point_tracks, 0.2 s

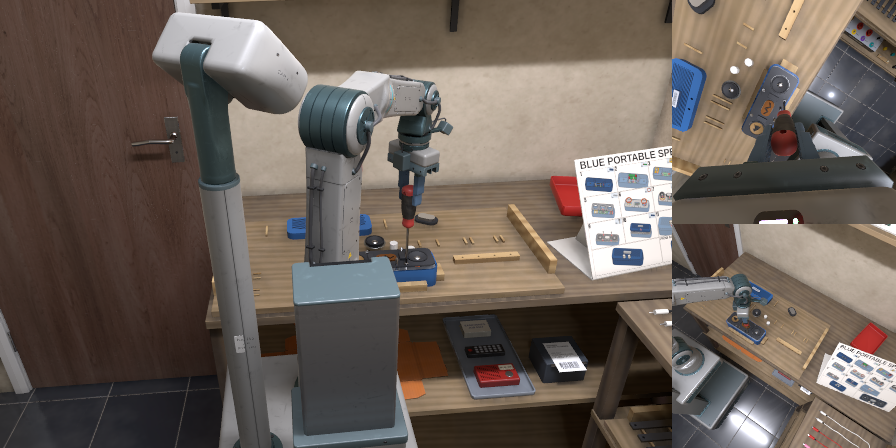R 165 -61 1239, 0 88 48, 62 38 -69, 31. Base. Camera 820, -2 -87 -49
0: (412.9, 144.9, 1.181)
1: (401.2, 191.8, 1.257)
2: (417.5, 199.8, 1.222)
base: (0.000, 0.000, 0.000)

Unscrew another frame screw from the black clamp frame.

0: (412.7, 144.7, 1.181)
1: (406.0, 194.0, 1.246)
2: (412.4, 197.1, 1.232)
